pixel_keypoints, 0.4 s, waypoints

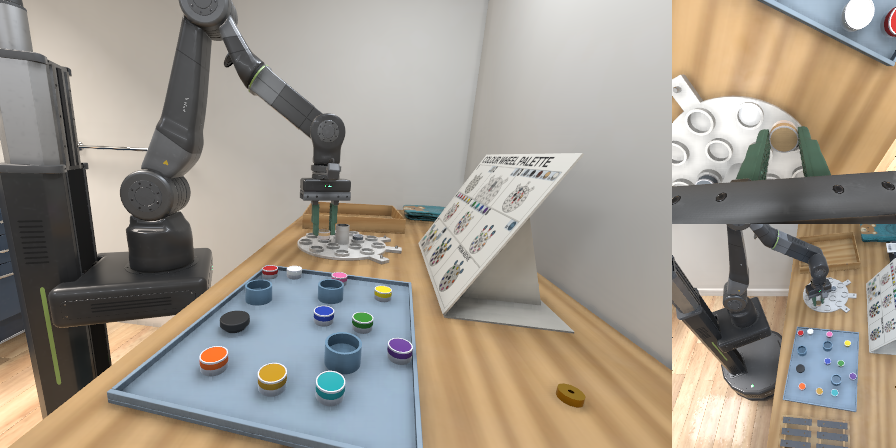R -29 14 733, -4 98 22, -96 2 -29, 29. Camera 249, 5 -97 -22

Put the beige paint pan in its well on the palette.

R498439580501508571493507585
